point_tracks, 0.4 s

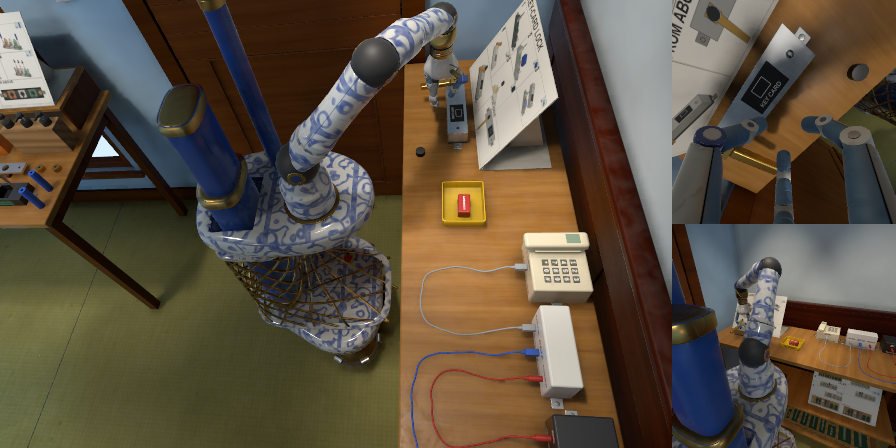R 302 -374 1360, 17 52 84, -98 14 12, 45, tips 0 -30 147, 27 15 146, -27 15 147. Base. Camera 1097, -16 -52 -84
0: (439.9, 60.5, 1.260)
1: (450.6, 92.2, 1.357)
2: (427.8, 95.9, 1.364)
3: (0.000, -0.030, 0.147)
4: (0.027, 0.015, 0.146)
5: (-0.027, 0.015, 0.147)
base: (0.000, 0.000, 0.000)

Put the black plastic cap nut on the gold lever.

0: (424.3, 87.7, 1.223)
1: (435.4, 117.0, 1.323)
2: (413.4, 123.3, 1.324)
4: (0.027, 0.016, 0.146)
5: (-0.026, 0.015, 0.147)
